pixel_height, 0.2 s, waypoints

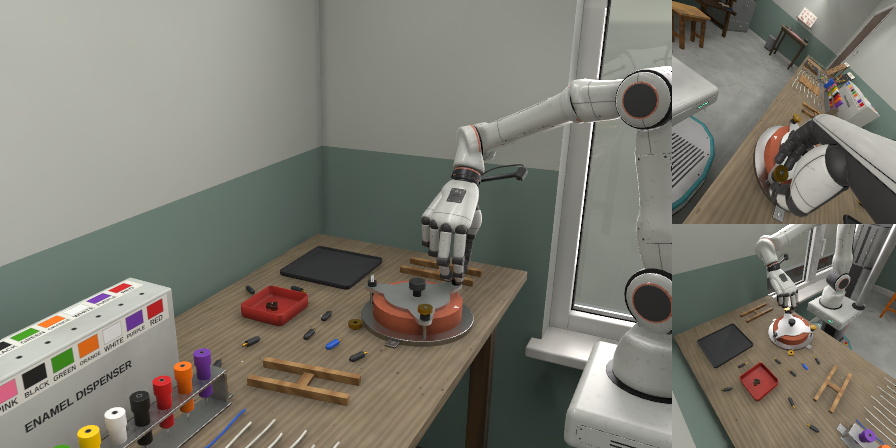R 263 560 1296, 0 100 -1, -51 -1 -86, 32, tips 21 40 176, 34 93 178, 9 93 178, -14 57 94, -30 56 84. Base. Camera 648, 0 33 95, 100 1 0

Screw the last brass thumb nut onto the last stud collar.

R457265099500500500503t500497500i500502500m500503500r500500500l500501499 B500500500
